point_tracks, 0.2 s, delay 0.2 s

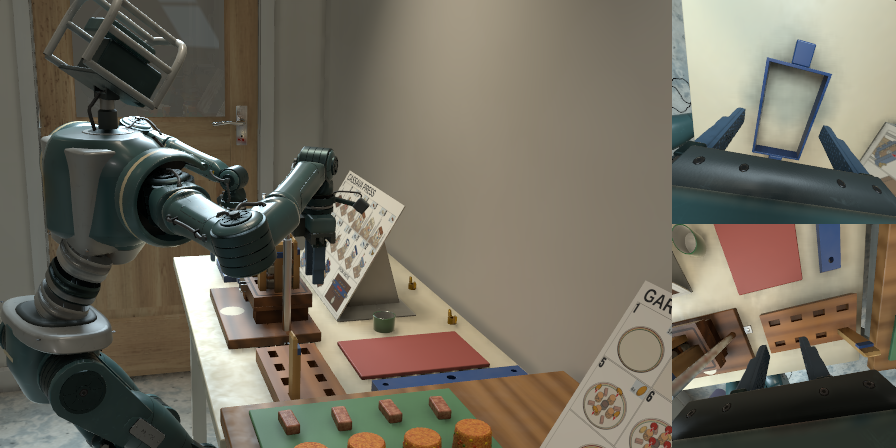R -41 92 1441, -3 96 26, 28 26 -92, 42. L -270 83 2041, -3 97 26, 96 -5 27, 104. Base. Camera 658, 3 -97 -26
0: (315.0, 210.4, 1.409)
1: (309.3, 266.9, 1.469)
2: (317.7, 277.6, 1.412)
10: (233.2, 210.4, 2.010)
11: (256.5, 252.7, 2.058)
12: (210.3, 255.4, 2.024)
base: (0.000, 0.000, 0.000)

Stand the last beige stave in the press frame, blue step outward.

0: (304.6, 232.0, 1.315)
1: (299.0, 291.5, 1.376)
2: (307.6, 303.9, 1.318)
10: (233.1, 210.3, 2.009)
11: (256.4, 252.7, 2.057)
12: (210.1, 255.3, 2.024)
